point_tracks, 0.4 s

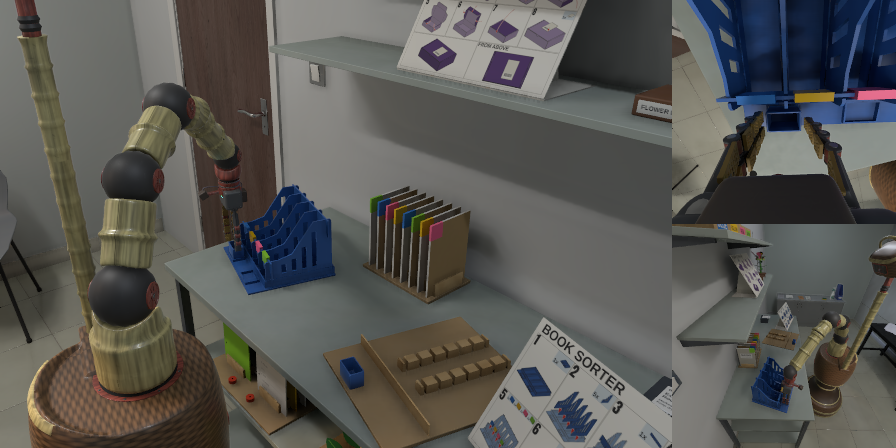R -315 49 1852, 1 90 44, 39 41 -83, 65. Base. Camera 917, -1 -90 -44
0: (230.4, 203.7, 1.799)
1: (230.4, 233.1, 1.887)
2: (237.2, 244.8, 1.817)
base: (0.000, 0.000, 0.000)

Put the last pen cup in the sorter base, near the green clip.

0: (234.6, 187.1, 1.725)
1: (233.9, 217.9, 1.818)
2: (242.1, 230.9, 1.738)
